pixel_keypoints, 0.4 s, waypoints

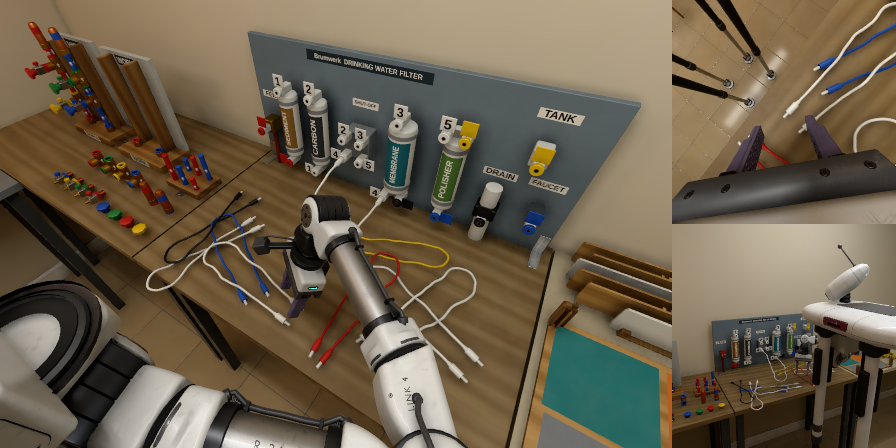R -93 149 664, -34 73 59, -31 -68 66, 58. Base. Camera 684, -4 -69 -72

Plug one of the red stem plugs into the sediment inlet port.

R487574505489666482458633458 B500500500
